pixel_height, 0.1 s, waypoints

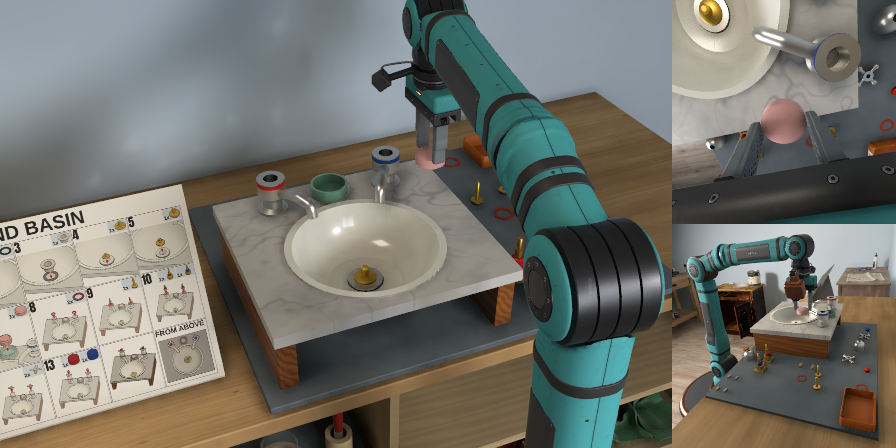R 137 700 1194, 1 100 0, -35 0 94, 49. Camera 924, -2 58 81, 100 3 0

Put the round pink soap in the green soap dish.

R393139239500500500495
